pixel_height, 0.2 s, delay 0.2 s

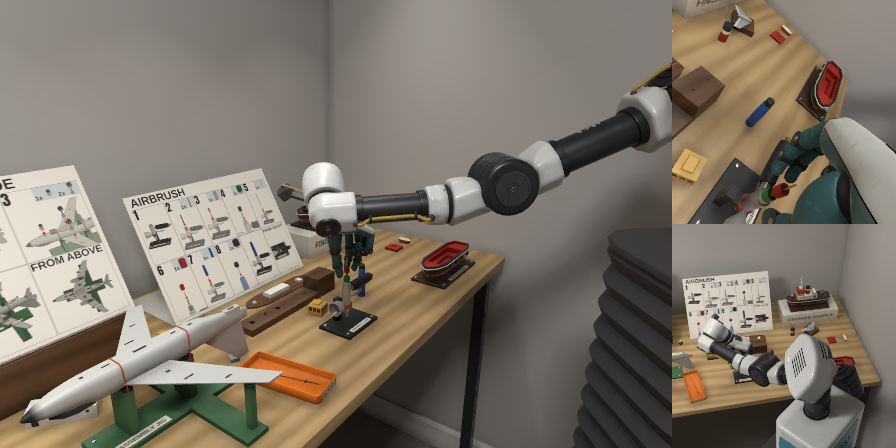R 20 400 939, 0 100 0, 52 0 85, 30, tips 14 24 124, 24 68 125, 6 70 125, -10 40 65, -21 39 59. Base. Camera 538, 0 31 95, 100 0 0

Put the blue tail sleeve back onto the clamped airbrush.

R344258158500486500499t501501500i501500500m500500500r500500501l501500500 B500500500
